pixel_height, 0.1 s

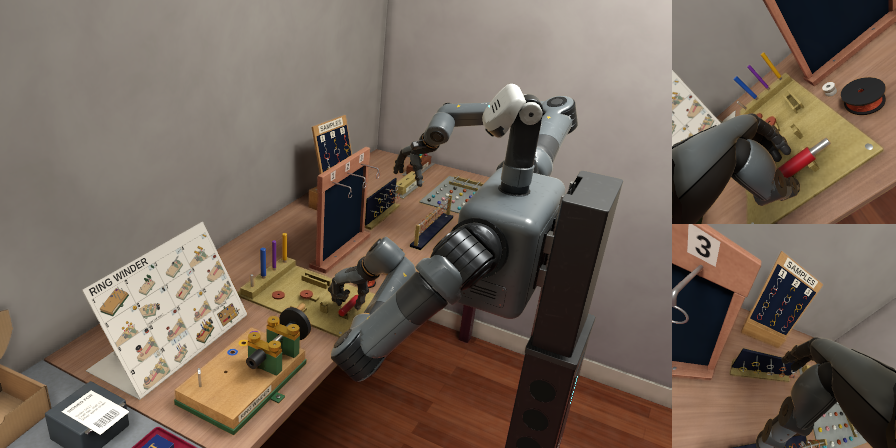R 269 853 1965, -1 100 0, -50 -1 87, 96, tips 17 -11 122, 29 104 124, 6 105 125, -13 40 67. L 75 1027 1493, 1 100 0, 85 -1 -52, 34, tips 17 -21 124, 26 -72 125, 6 -73 125, -13 -40 67. Base. Camera 1069, 2 47 88, 100 -4 0

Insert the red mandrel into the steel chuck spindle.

R408175215500500500499t500500500i500500500m500500500r500500499 L348302035500500500501t500500500i500500500m500500500r500500500 B500500500
